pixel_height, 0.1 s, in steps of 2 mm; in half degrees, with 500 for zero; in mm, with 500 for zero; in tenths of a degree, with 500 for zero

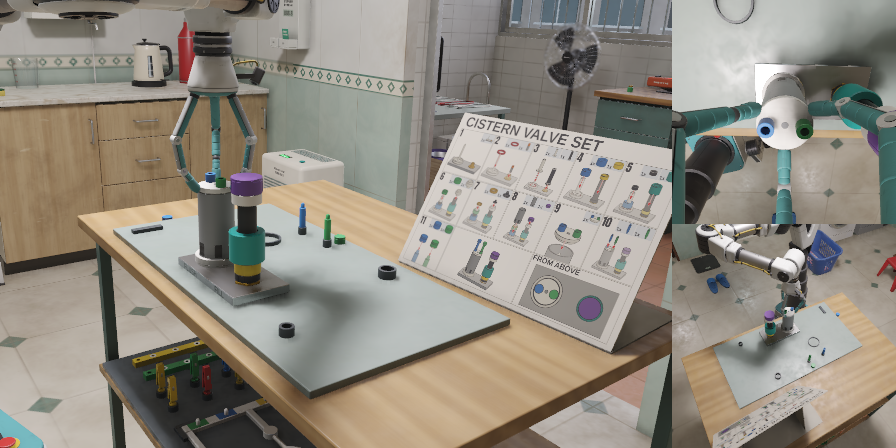R -188 276 1046, 0 100 -2, 14 -2 -99, 54, tips 0 -32 199, 29 17 199, -29 17 199. Base. Camera 1240, 1 31 95, 100 -3 0

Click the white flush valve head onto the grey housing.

R215183481500500500485t500526493i468480489m534478487 B500500500
